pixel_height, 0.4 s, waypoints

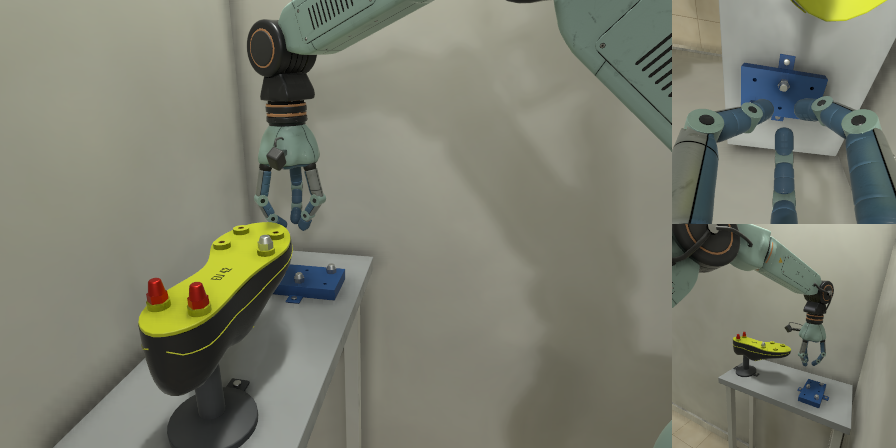R -73 231 659, 0 100 0, -82 0 57, 22, tips 0 -19 147, 17 9 146, -16 10 146. Base. Camera 368, -1 34 94, 100 3 0

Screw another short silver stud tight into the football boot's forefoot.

R296246083501413500501t500500500i500499500m500500500 B500500500
